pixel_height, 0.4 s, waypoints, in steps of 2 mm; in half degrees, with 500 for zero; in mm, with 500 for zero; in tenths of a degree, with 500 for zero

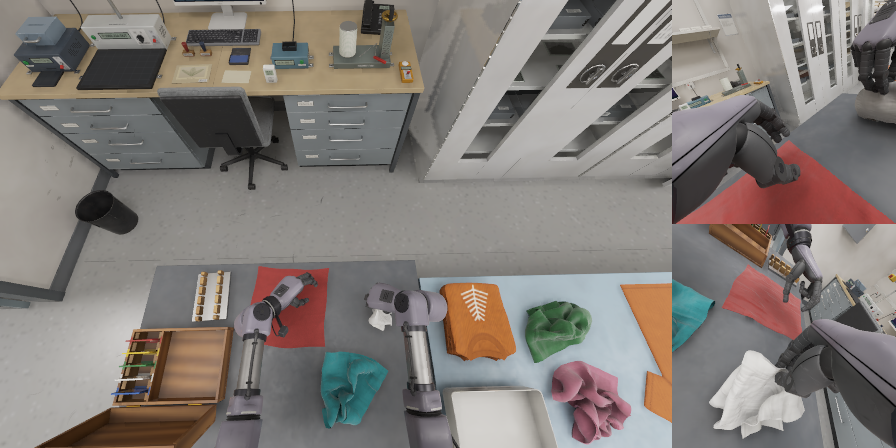R 130 873 104, 2 100 2, -94 1 33, 0, tips 15 42 123, 21 55 125, 5 53 125, -12 43 56, -28 40 51. L -89 887 151, 47 88 10, -39 30 -87, 43, tips 15 -18 124, 23 -76 125, 5 -76 125, -11 -40 66, -27 -37 59. Base. Camera 1777, 0 91 41, 100 0 0

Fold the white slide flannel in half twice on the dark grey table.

R381296476502528506500t503522490i499489496m500490495r500499501l500500500 L308291445500500500501t500500500i500500500m500500500r500500500l500500500 B500500500
